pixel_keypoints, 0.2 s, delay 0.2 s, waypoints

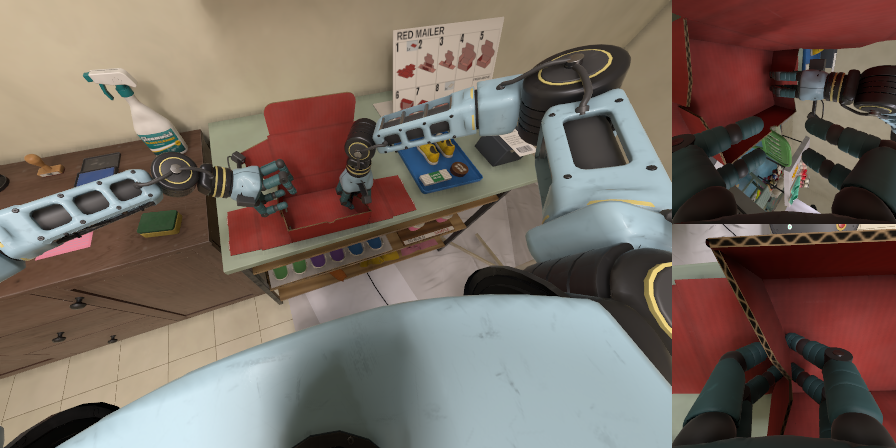R 50 -70 669, -3 48 87, -97 21 -15, 0, tips 17 -5 130, 19 8 131, -19 8 129, -19 -5 129. L -101 -73 521, 81 5 58, 52 -53 -67, 36, tips 19 26 112, 19 -26 112, -19 -26 112, -19 26 112. Base. Head -17 61. Camera 571, 3 -48 -87

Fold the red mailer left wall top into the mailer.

R520424503521462504511465502t501522487i500467477m500471482r500529480 L358433421419459508402477472t500500499i500500499m500500499r500500499 B500500500 E501500
